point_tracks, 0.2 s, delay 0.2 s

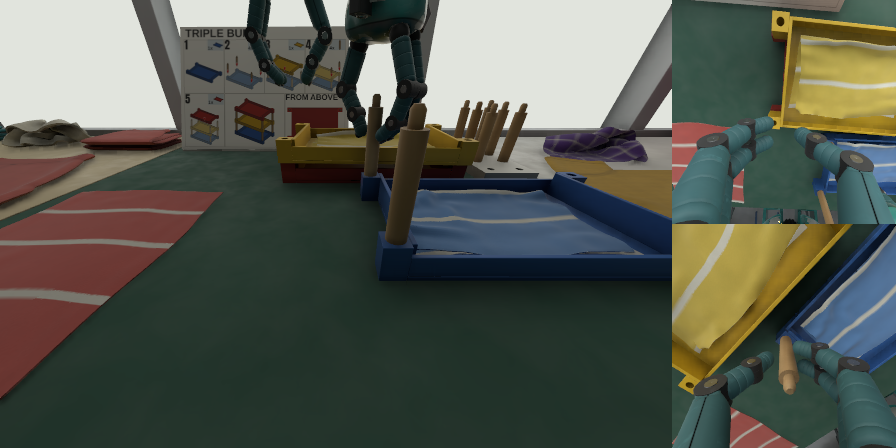R 48 -125 289, -1 87 50, 71 36 -61, 22, tips 0 -19 145, 12 18 146, -12 22 146. L -63 -221 328, 0 85 53, 100 0 0, 22, tips 0 20 145, 12 -19 146, -12 -19 146. Base. Head 0 32. Camera 145, 0 -85 -53
0: (383.0, -1.9, 0.228)
1: (359.7, 124.2, 0.301)
2: (386.3, 127.2, 0.276)
3: (0.000, -0.019, 0.145)
4: (0.012, 0.018, 0.146)
5: (-0.012, 0.022, 0.146)
10: (281.6, -50.4, 0.265)
11: (306.2, 71.9, 0.328)
12: (277.5, 71.9, 0.328)
13: (0.000, 0.020, 0.145)
14: (0.012, -0.019, 0.146)
15: (-0.012, -0.019, 0.146)
base: (0.000, 0.000, 0.000)
head: (0.001, 0.558)

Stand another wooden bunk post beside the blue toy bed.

0: (388.2, -33.6, 0.216)
1: (360.4, 105.3, 0.293)
2: (392.4, 107.6, 0.264)
3: (0.000, -0.023, 0.145)
4: (0.012, 0.023, 0.147)
5: (-0.012, 0.022, 0.147)
10: (281.5, -50.0, 0.265)
11: (306.1, 72.2, 0.328)
12: (277.5, 72.2, 0.328)
13: (0.000, 0.020, 0.146)
14: (0.012, -0.020, 0.146)
15: (-0.012, -0.020, 0.146)
